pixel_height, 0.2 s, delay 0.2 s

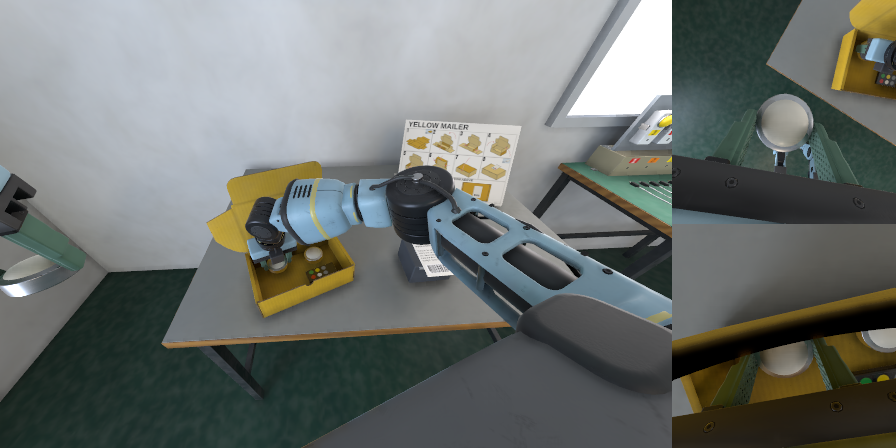R -169 514 407, -10 97 21, 90 0 43, 56. L -317 189 142, -8 98 20, 93 0 38, 56. Base. Head -22 42. Camera 553, 0 67 74, 100 0 0

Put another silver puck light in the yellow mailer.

R277265022500500500514 L029266365500500500495 B500500500
